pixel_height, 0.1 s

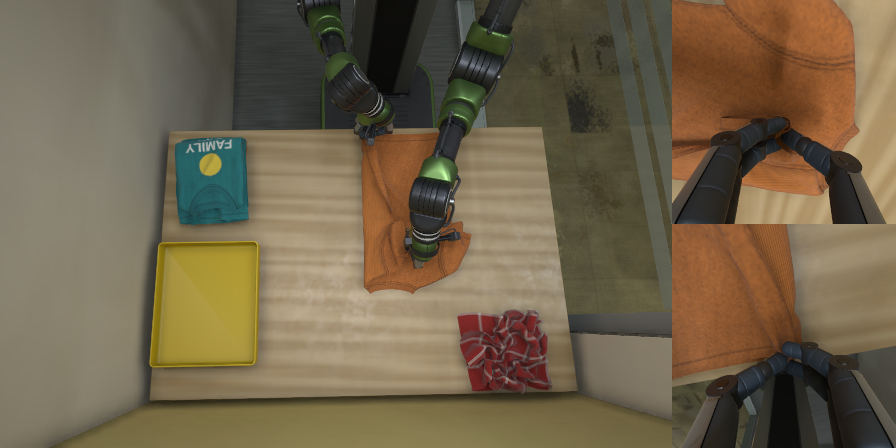R 107 1053 488, 0 100 0, -99 0 10, 0, tips 0 -5 141, 12 6 144, -12 8 144. L 205 1049 174, 0 100 0, 7 0 -100, 0, tips 0 5 142, 12 -6 145, -12 -6 144. Base. Camera 1093, 1 97 22, 100 -1 0

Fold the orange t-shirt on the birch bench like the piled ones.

R371133039500500500501t500513493i500489495m500488495 L412249039500500500500t500485492i500513494m500513494 B500500500
